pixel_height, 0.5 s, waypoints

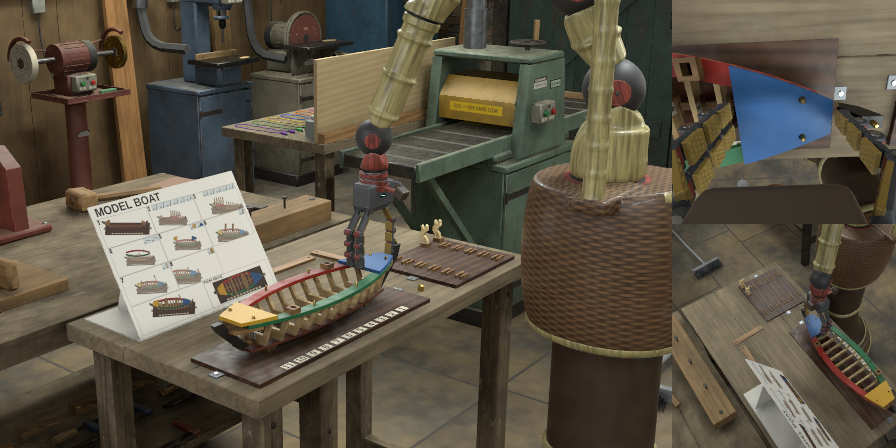R 82 727 2117, 0 100 0, 63 0 78, 113. Camera 828, 0 29 96, 100 0 0

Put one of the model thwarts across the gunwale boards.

R370238139500500499457
